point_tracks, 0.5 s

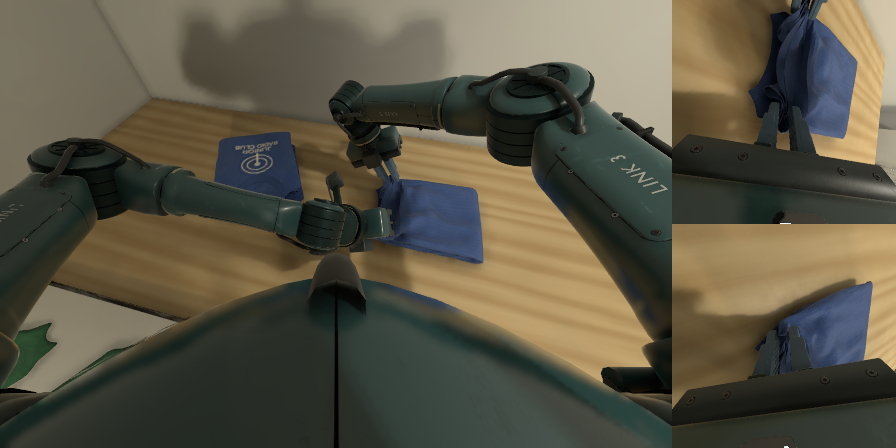R 132 -114 620, 52 55 65, 83 -13 -54, 15. L 94 7 534, 56 3 83, 83 -14 -55, 15. Base. Head 0 54. Camera 479, 0 -58 -81
0: (368.1, 138.3, 0.542)
1: (382.9, 177.9, 0.629)
2: (396.3, 174.6, 0.611)
10: (351.3, 225.1, 0.434)
11: (387.9, 225.4, 0.524)
12: (372.6, 227.6, 0.543)
base: (0.000, 0.000, 0.000)
head: (0.001, 0.950)

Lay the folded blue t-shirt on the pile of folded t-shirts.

0: (366.0, 132.2, 0.534)
1: (375.0, 175.3, 0.628)
2: (396.5, 170.6, 0.600)
10: (347.7, 220.4, 0.425)
11: (388.0, 221.7, 0.514)
12: (363.6, 224.6, 0.542)
